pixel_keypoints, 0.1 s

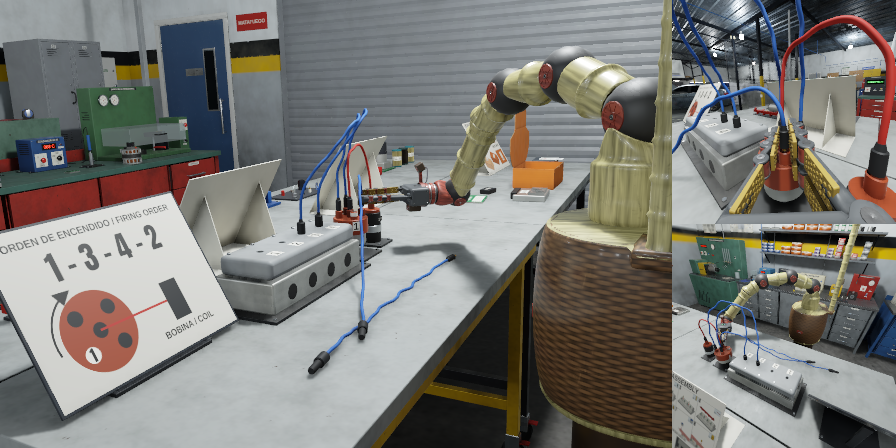R 84 -75 1748, -98 7 -19, -20 -22 96, 13. Base. Camera 480, -4 -97 -22

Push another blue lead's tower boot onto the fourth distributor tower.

R568461501529466504527465497 B500500500
